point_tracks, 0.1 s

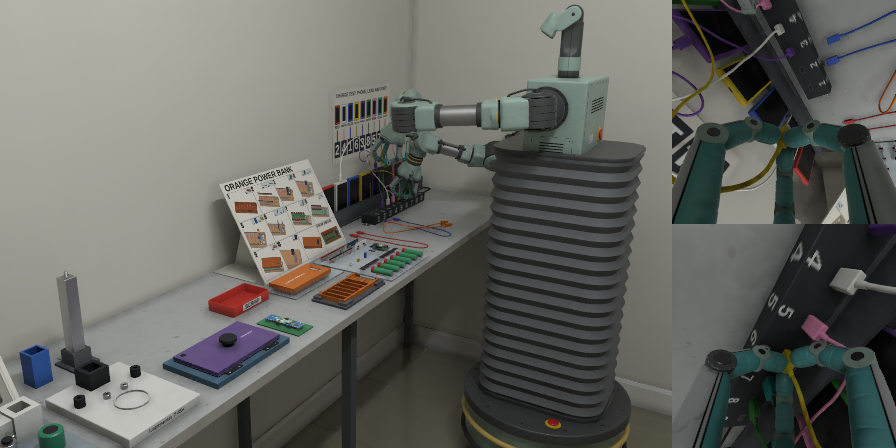R 247 -104 2517, -29 84 45, -79 -48 38, 9, tips 0 -5 133, 13 8 134, -14 9 133. L 160 -220 2302, -35 80 48, 76 54 -35, 7, tips 0 9 132, 12 -6 133, -11 -6 132. Base. Camera 679, 0 -96 -29
0: (409.8, 168.5, 2.463)
1: (402.1, 197.7, 2.511)
2: (396.0, 194.3, 2.522)
3: (0.000, -0.005, 0.133)
4: (0.013, 0.008, 0.134)
5: (-0.014, 0.009, 0.133)
10: (393.8, 130.9, 2.244)
11: (383.4, 162.5, 2.297)
12: (377.3, 158.6, 2.307)
13: (0.000, 0.009, 0.132)
14: (0.012, -0.006, 0.133)
15: (-0.011, -0.006, 0.132)
base: (0.000, 0.000, 0.000)

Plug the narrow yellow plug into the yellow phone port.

0: (409.9, 168.1, 2.463)
1: (402.0, 197.2, 2.512)
2: (396.3, 194.0, 2.522)
3: (0.000, 0.010, 0.119)
4: (-0.010, -0.006, 0.112)
5: (0.009, -0.005, 0.113)
10: (393.9, 130.9, 2.244)
11: (383.2, 162.3, 2.298)
12: (377.7, 158.7, 2.306)
13: (0.000, -0.003, 0.122)
14: (-0.014, 0.004, 0.108)
15: (0.014, 0.004, 0.108)
